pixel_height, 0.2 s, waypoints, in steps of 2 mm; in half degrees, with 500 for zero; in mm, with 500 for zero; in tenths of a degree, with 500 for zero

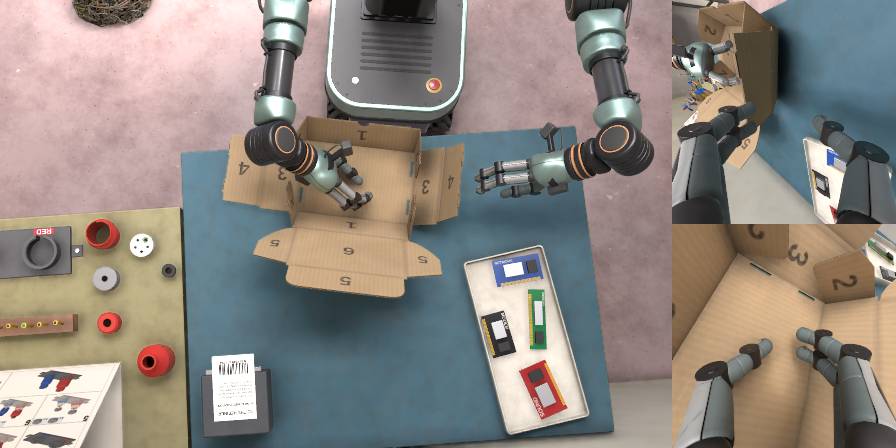R 44 1274 265, 67 72 -19, 20 -41 -89, 26, tips 0 -21 145, 12 22 147, -12 21 146. L 288 1181 247, -70 70 -12, 72 69 -9, 62, tips 0 41 146, 12 -38 147, -12 -38 147. Base. Camera 2161, 0 99 15, 100 0 0

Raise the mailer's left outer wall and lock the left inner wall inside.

R358188438500500501515t500484504i500500500m500500500 L494188490500500500501t500500500i500500500m500500500 B500500500
